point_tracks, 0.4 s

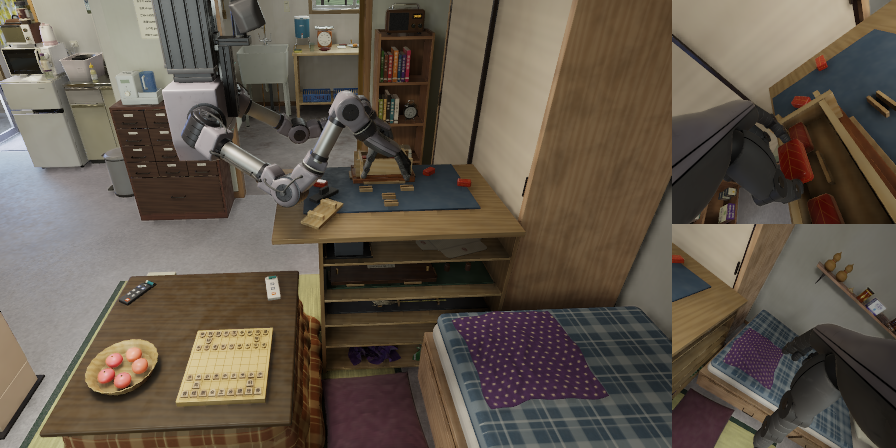R 140 -144 1229, 1 85 52, 100 -3 4, 96, tips 15 -12 123, 26 105 124, 5 106 125, -16 106 122, -40 102 103. L 223 -383 2057, 1 85 53, -98 10 -15, 32, tips 15 -14 124, 23 -79 126, 5 -44 66, -12 -41 59, -27 -39 54. Base. Camera 914, -1 -85 -52
0: (385.7, 132.8, 1.166)
1: (363.4, 173.5, 1.227)
2: (403.5, 172.3, 1.231)
3: (0.015, -0.012, 0.123)
4: (0.026, 0.105, 0.124)
5: (0.005, 0.106, 0.125)
6: (-0.016, 0.106, 0.122)
7: (-0.040, 0.102, 0.103)
10: (382.6, 119.1, 1.993)
11: (376.2, 143.9, 2.053)
12: (386.6, 143.0, 2.060)
13: (0.015, -0.014, 0.124)
14: (0.023, -0.079, 0.126)
15: (0.005, -0.044, 0.066)
16: (-0.012, -0.041, 0.059)
17: (-0.027, -0.039, 0.054)
base: (0.000, 0.000, 0.000)

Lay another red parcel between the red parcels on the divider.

10: (382.1, 126.2, 2.011)
11: (377.2, 150.5, 2.071)
12: (384.7, 149.9, 2.077)
13: (0.016, -0.020, 0.124)
14: (0.024, -0.074, 0.125)
15: (0.005, -0.044, 0.067)
16: (-0.011, -0.041, 0.059)
